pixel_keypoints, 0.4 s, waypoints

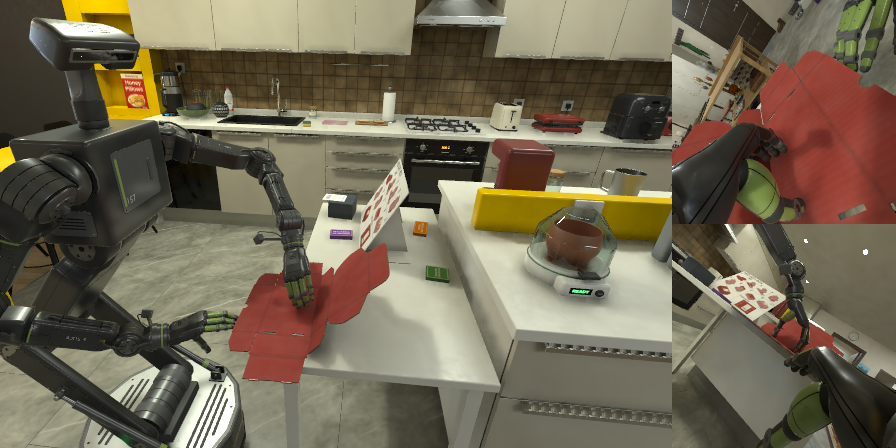R -321 308 989, 64 54 55, 67 -74 -4, 96, tips 15 -12 123, 21 106 124, 4 106 126, -13 107 122, -28 104 102. L -106 210 1035, 25 88 40, 0 -41 91, 64, tips 15 -7 124, 20 -85 125, 4 -87 125, -12 -88 122, -28 -89 109. Base. Camera 1394, 2 -90 -43

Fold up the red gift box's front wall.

R349638499372686500399641500t500501500i500500500m500500500r500500500l500500500 L452559505464595510462625504t500500500i501497500m500500500r500499500 B500500500
